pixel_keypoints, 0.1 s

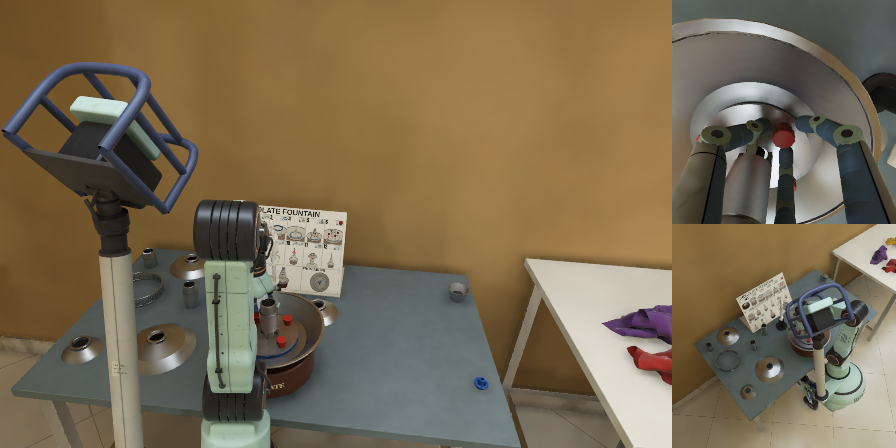R -218 256 1154, -4 88 47, 63 -34 70, 34, tips 0 -25 146, 22 12 147, -22 13 147. Base. Camera 913, 4 -88 -47

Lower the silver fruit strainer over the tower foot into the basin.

R419579497415638500428627495t500500500i500500500m500501500 B500500500
